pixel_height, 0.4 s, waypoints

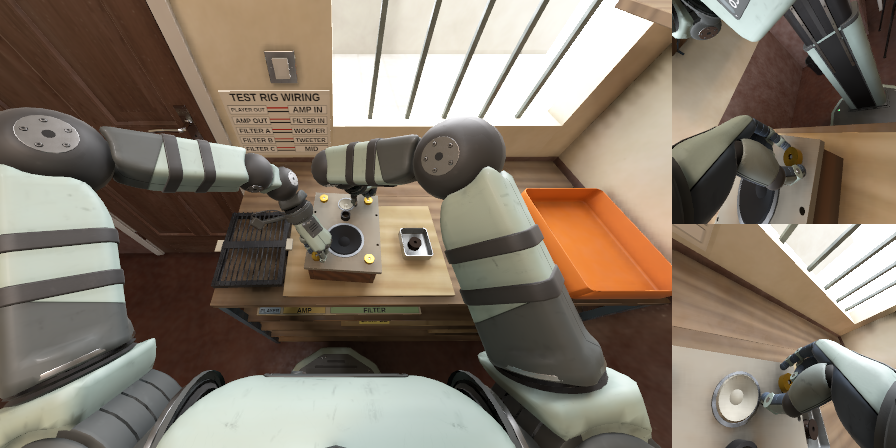R 76 511 447, 0 100 1, 69 -1 72, 25, tips 13 15 104, 12 67 105, 6 36 62, -8 34 56. L -49 511 259, 0 100 -1, -75 0 66, 15, tips 13 -20 105, 12 -58 105, 6 -37 54, -8 -36 47. Base. Head 0 55. Camera 635, 0 82 57, 100 0 0

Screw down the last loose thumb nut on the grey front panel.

R360198124499419500499t500500500i500497500m500500500r500500500 L315255123500418501501t500500500i500498500m500501504r500501504 B500500500
